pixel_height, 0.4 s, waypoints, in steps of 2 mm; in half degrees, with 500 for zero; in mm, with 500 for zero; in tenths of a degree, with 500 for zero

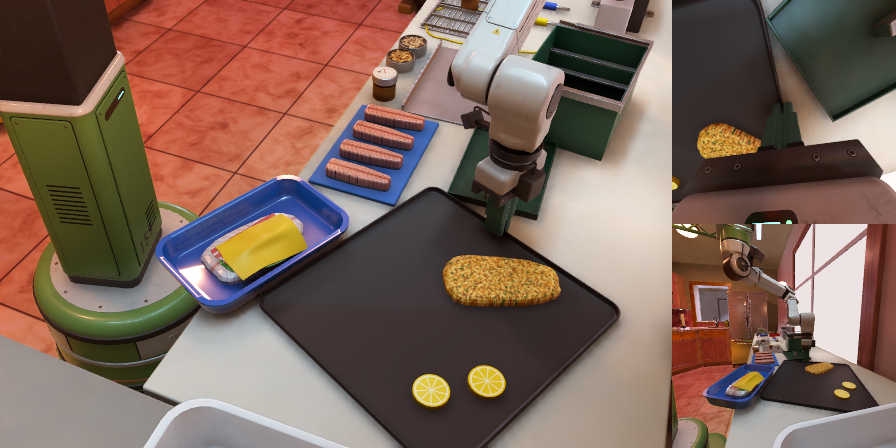R 238 691 723, 0 100 0, 75 0 66, 2. Base. Camera 1559, 0 69 72, 100 0 0

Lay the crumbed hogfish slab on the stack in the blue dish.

R496224434500492500501 B500500500
